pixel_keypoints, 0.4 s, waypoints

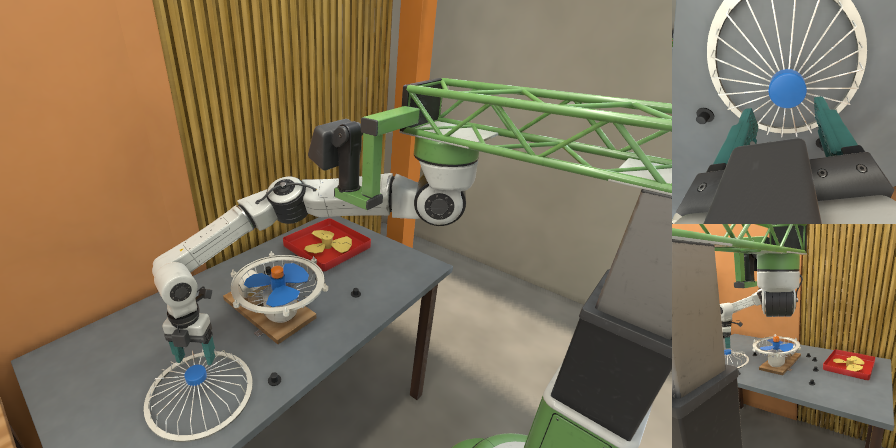R -350 330 970, 2 88 48, -100 -3 9, 68. Base. Camera 873, -1 -88 -48

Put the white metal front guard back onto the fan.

R349656504374711504341707505 B500500500
